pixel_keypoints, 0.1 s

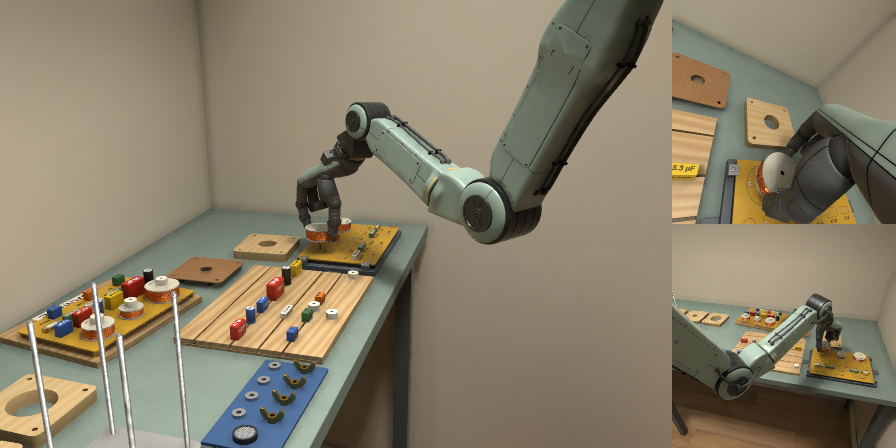R -35 4 1388, 1 95 30, -69 -21 69, 36, tips 20 19 149, 19 93 150, 8 54 76, -14 51 67. Camera 503, -1 -95 -30

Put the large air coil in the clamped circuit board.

R481419500490505504476500496t501511499i501489499m500500500r500500500
